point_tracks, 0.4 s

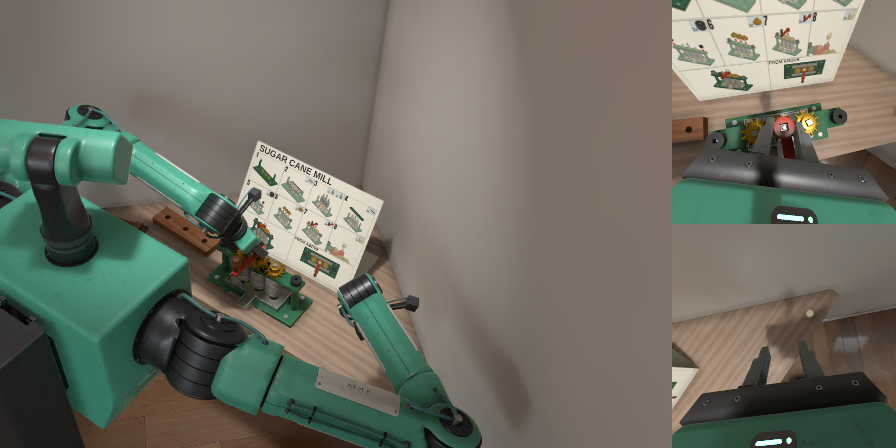R 117 269 1548, 33 61 72, 19 70 -68, 41. L -190 60 1725, 35 39 85, 61 59 -53, 29. Base. Camera 1443, 8 -70 -71
0: (372.1, 317.0, 1.461)
1: (384.6, 333.6, 1.569)
2: (391.4, 356.4, 1.527)
10: (234.8, 228.3, 1.623)
11: (263.3, 253.3, 1.712)
12: (252.3, 241.3, 1.738)
base: (0.000, 0.000, 0.000)

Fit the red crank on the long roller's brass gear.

0: (372.0, 317.0, 1.461)
1: (384.5, 333.5, 1.568)
2: (391.4, 356.4, 1.527)
10: (235.0, 231.2, 1.630)
11: (260.1, 252.5, 1.727)
12: (255.6, 247.5, 1.737)
